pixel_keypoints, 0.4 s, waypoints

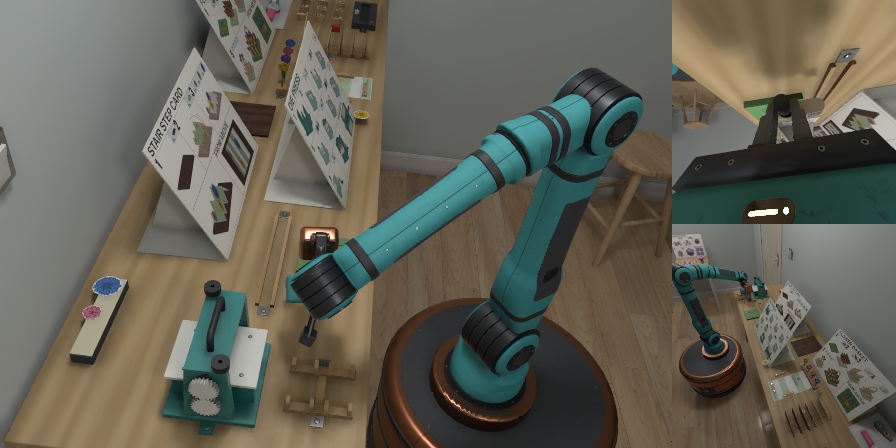R -41 128 1237, -10 13 99, -100 -2 -9, 19. Camera 1783, 9 -74 -66

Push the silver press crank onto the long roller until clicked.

R486570516466578508457583504
